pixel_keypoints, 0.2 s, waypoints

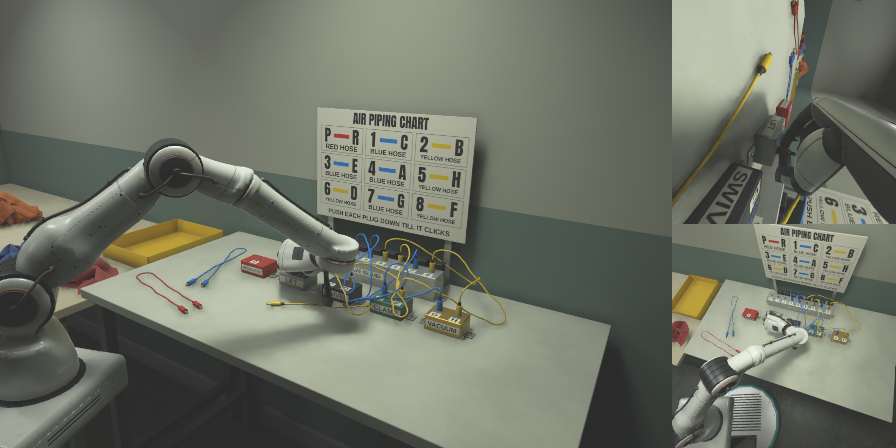R -84 125 1412, 17 21 96, -97 -14 20, 0, tips 21 52 155, 26 79 158, 9 64 89, -14 61 79, -31 59 72. Base. Camera 596, 1 -95 -30

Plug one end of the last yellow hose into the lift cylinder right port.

R458555501474565500464563501t500499500i500501500m500500500r500500500l500501500 B500500500
